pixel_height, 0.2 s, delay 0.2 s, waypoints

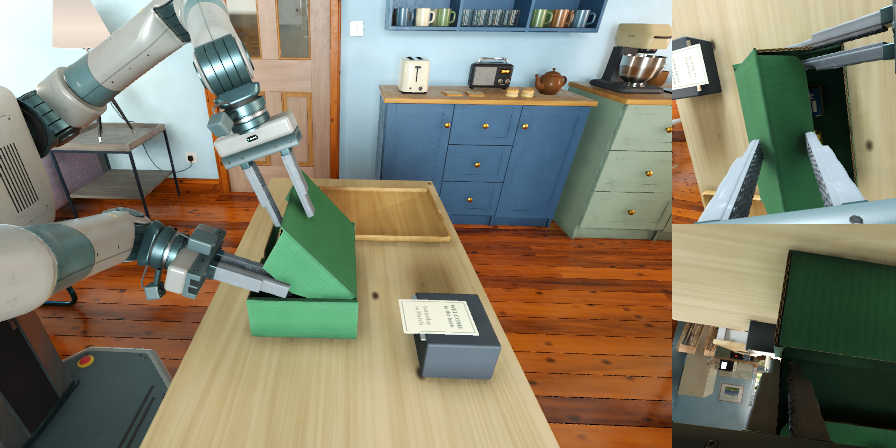R -86 389 474, 94 35 -3, 3 0 100, 10. L -74 308 574, 35 94 -2, -94 35 4, 51. Base. Camera 497, 0 50 87, 100 -1 0

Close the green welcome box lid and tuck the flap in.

R272284108499500499511 L293214184501501501499 B501500500
